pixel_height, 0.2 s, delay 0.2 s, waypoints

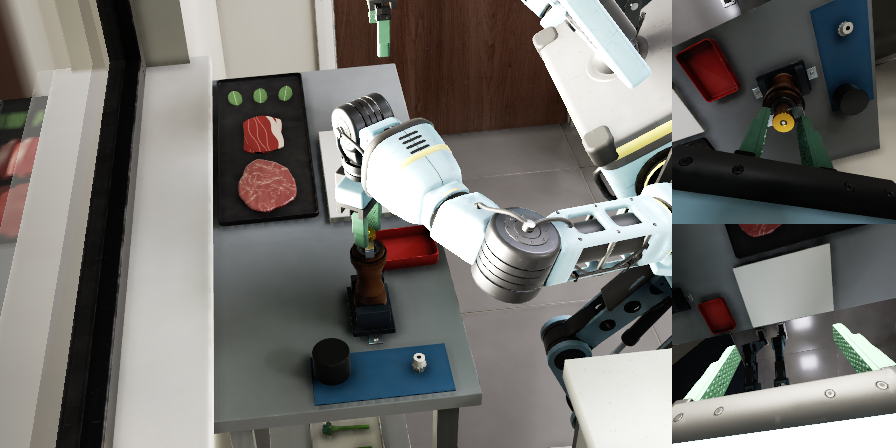R 30 917 1599, -1 100 -1, -10 0 100, 110. L -3 1054 1224, 0 100 1, -47 1 -89, 33. Camera 1235, -3 65 76, 100 5 0

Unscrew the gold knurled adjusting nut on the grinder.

R378032318501500499500 L367230181500499500467
